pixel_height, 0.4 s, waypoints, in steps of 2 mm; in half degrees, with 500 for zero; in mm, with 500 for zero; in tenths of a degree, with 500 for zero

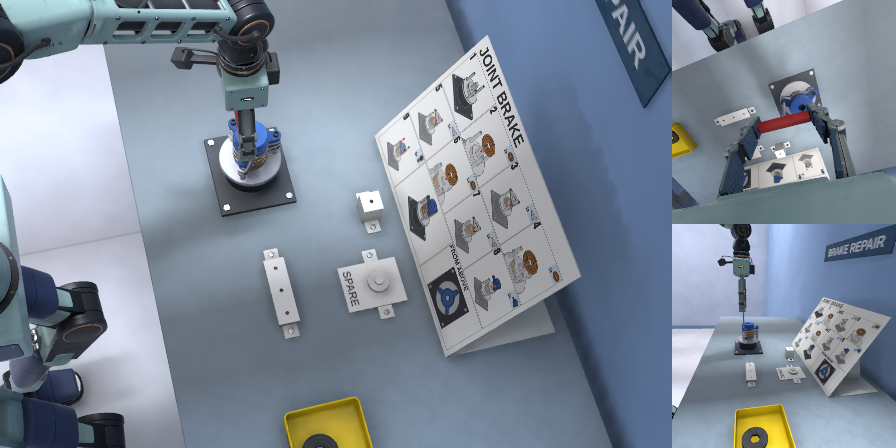R -17 1344 800, 1 100 0, -19 0 98, 78. Base. Camera 2384, 8 90 43, 100 -9 0

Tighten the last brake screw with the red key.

R242125520501607501490 B501500500
